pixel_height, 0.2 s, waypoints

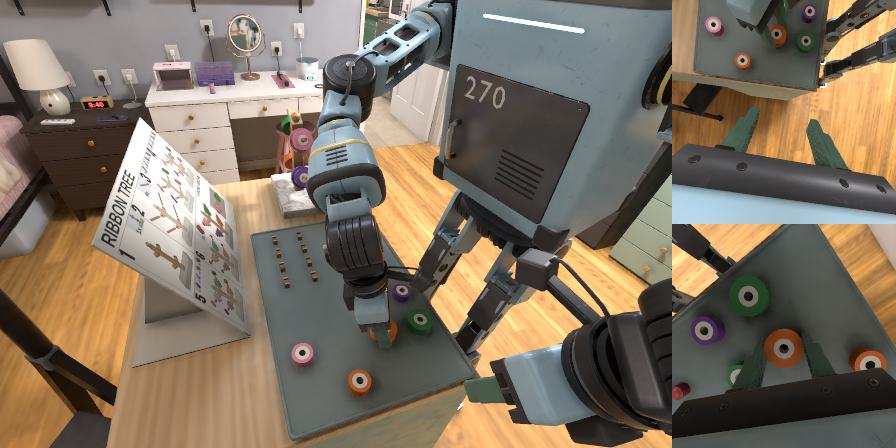R 105 500 334, 32 95 -3, -7 0 -100, 45. L 193 338 161, -9 93 37, 97 1 23, 63. Base. Camera 530, 2 62 78, 100 -4 0

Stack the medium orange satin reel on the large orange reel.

R379313051499499500491 L505382192500500500500 B499500500
